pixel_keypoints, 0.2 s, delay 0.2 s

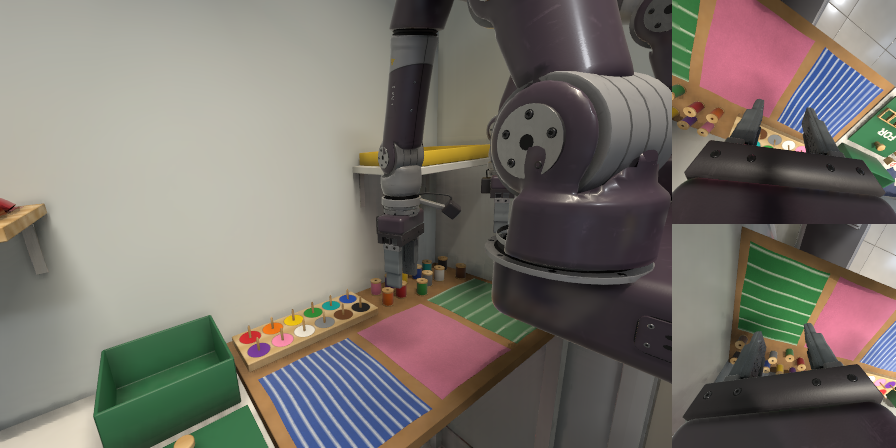R 400 1 754, 7 97 25, -47 25 -85, 55. L 128 97 597, 7 97 25, -62 24 -75, 55. Base. Camera 1246, -7 -97 -25

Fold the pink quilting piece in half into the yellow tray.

R658440490653507495657520488 L564494509552592521578575495 B500500500
